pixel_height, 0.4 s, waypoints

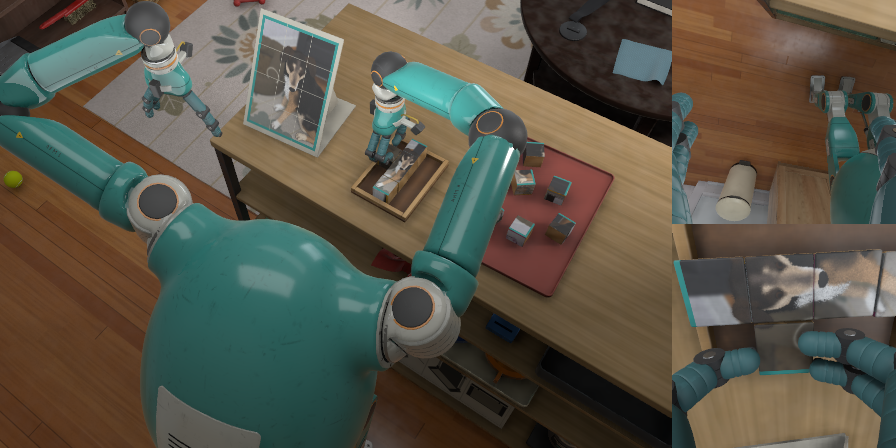R 67 1144 885, 2 100 -8, -57 -5 -82, 29, tips 0 -25 130, 12 17 128, -12 25 132. L -343 948 829, 0 100 0, 90 0 -43, 126, tips 0 75 145, 12 -74 147, -12 -74 147. Base. Camera 1191, -4 85 52, 100 5 0

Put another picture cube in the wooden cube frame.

R389151047500500500504t500498500i500502500m500503500 L182118244 B500500500
